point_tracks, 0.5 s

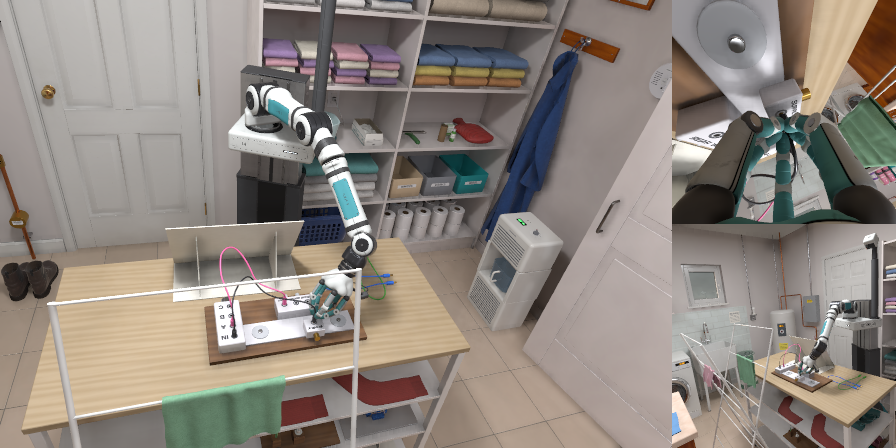R -54 271 1364, -55 83 9, -50 -24 -84, 10, tips 0 -11 145, 10 -3 145, 10 10 146, -9 10 146, -10 -3 145. Base. Camera 1096, 12 -81 -57
0: (339.0, 279.8, 1.353)
1: (319.7, 312.2, 1.377)
2: (314.6, 311.5, 1.352)
3: (0.000, -0.011, 0.145)
4: (0.010, -0.003, 0.145)
5: (0.010, 0.010, 0.146)
6: (-0.009, 0.010, 0.146)
7: (-0.010, -0.003, 0.145)
base: (0.000, 0.000, 0.000)

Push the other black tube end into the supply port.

0: (337.9, 282.7, 1.362)
1: (318.2, 314.7, 1.384)
2: (314.7, 314.4, 1.367)
3: (0.000, -0.008, 0.144)
4: (0.006, -0.002, 0.143)
5: (0.004, 0.005, 0.143)
6: (-0.003, 0.004, 0.142)
7: (-0.005, -0.002, 0.143)
